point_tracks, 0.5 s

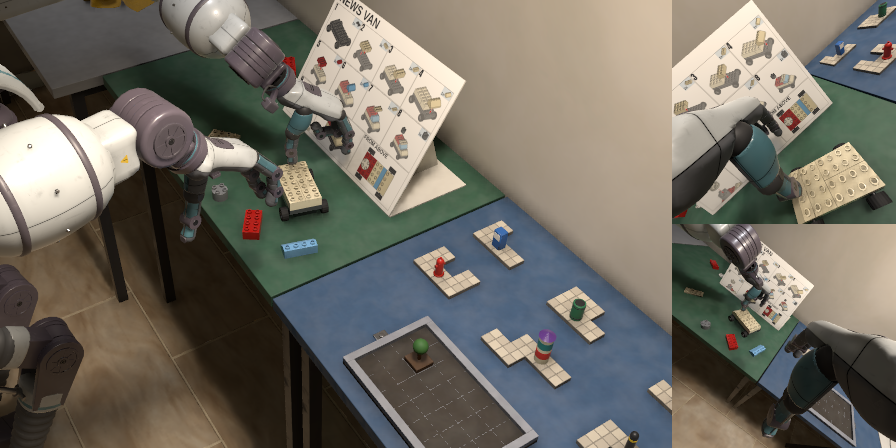R -165 -20 1291, -2 74 67, 75 -43 50, 119, tips 21 -14 152, 30 130 154, 6 130 155. L -32 -144 1679, -2 73 68, -95 19 -23, 61, tips 21 -3 153, 21 -113 155, 9 -55 92. Camera 1103, 2 -74 -67
0: (220.8, 147.2, 1.210)
1: (188.4, 230.1, 1.256)
2: (262.8, 191.1, 1.325)
3: (0.021, -0.014, 0.152)
4: (0.030, 0.130, 0.154)
5: (0.006, 0.130, 0.155)
10: (318.9, 100.2, 1.597)
11: (299.1, 154.0, 1.669)
12: (338.1, 146.9, 1.688)
13: (0.021, -0.003, 0.153)
14: (0.021, -0.113, 0.155)
15: (0.009, -0.055, 0.092)

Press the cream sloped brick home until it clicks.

0: (220.2, 147.0, 1.209)
1: (187.8, 229.8, 1.256)
2: (262.3, 190.9, 1.325)
10: (322.9, 113.2, 1.620)
11: (306.0, 165.4, 1.694)
12: (339.6, 159.0, 1.710)
14: (0.021, -0.114, 0.155)
15: (0.009, -0.055, 0.093)
